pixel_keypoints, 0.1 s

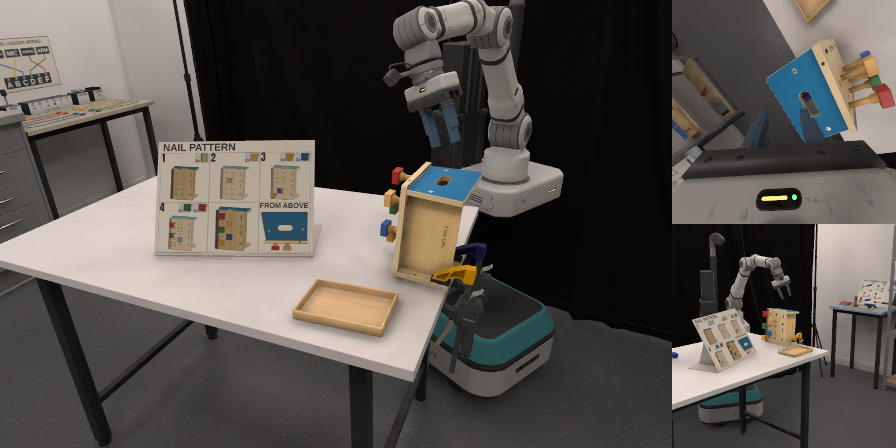R 223 -174 940, 29 95 14, -52 3 85, 45. Base. Camera 570, -4 -90 -43

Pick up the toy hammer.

R591286500 B458500516
